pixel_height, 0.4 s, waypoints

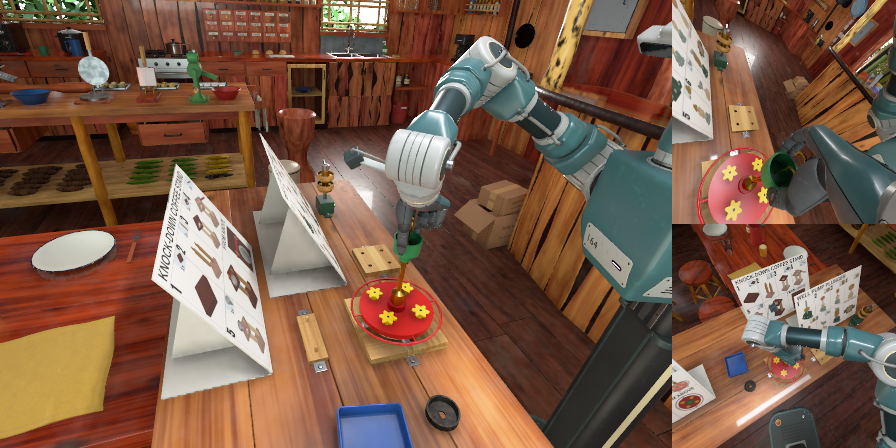R 149 364 545, -1 100 0, 46 1 89, 46, tips 16 16 124, 24 76 125, 7 77 125, -10 41 57, -22 41 51. Base. Camera 593, 2 52 85, 100 -4 0

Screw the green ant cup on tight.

R407239228498607498485t501518497i499490498m500490498r499501499l500500500 B500500500
